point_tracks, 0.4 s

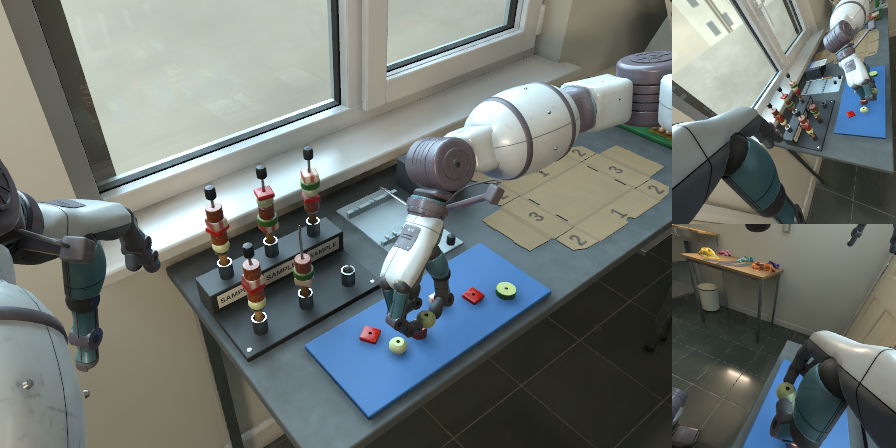R 138 156 901, 25 89 38, -77 42 -48, 11, tips 25 35 133, 27 78 135, 9 54 88. L -241 87 638, 3 78 62, -15 62 -77, 119, tips 22 14 152, 30 -130 154, 6 -130 154. Base. Camera 1576, -3 -78 -62
0: (408.3, 256.2, 0.856)
1: (430.5, 318.2, 0.909)
2: (416.7, 328.2, 0.894)
3: (0.025, 0.035, 0.133)
4: (0.027, 0.078, 0.135)
5: (0.009, 0.054, 0.088)
10: (83.5, 215.8, 0.564)
11: (85.9, 351.3, 0.585)
12: (142.3, 259.5, 0.692)
13: (0.022, 0.014, 0.152)
14: (0.030, -0.130, 0.154)
15: (0.006, -0.130, 0.154)
base: (0.000, 0.000, 0.000)

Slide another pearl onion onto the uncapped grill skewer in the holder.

0: (377.0, 207.2, 0.861)
1: (393.5, 277.3, 0.904)
2: (382.0, 281.1, 0.899)
3: (0.024, 0.039, 0.132)
4: (0.027, 0.072, 0.133)
5: (0.009, 0.054, 0.082)
10: (83.2, 216.1, 0.564)
11: (85.6, 351.5, 0.585)
12: (142.0, 259.9, 0.692)
